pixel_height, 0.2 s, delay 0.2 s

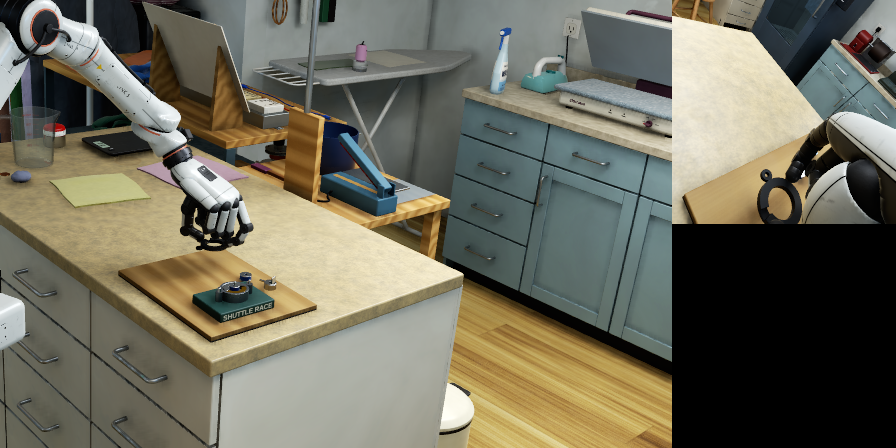R -186 803 1865, 1 100 0, 95 -1 -32, 31, tips 23 30 157, 23 100 157, 9 64 90, -14 60 80, -31 59 73. Base. Camera 862, 3 36 93, 100 -10 0

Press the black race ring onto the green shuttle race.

R222250079500499503485t499515495i503486494m500500499r500500500l501499500 B500500500
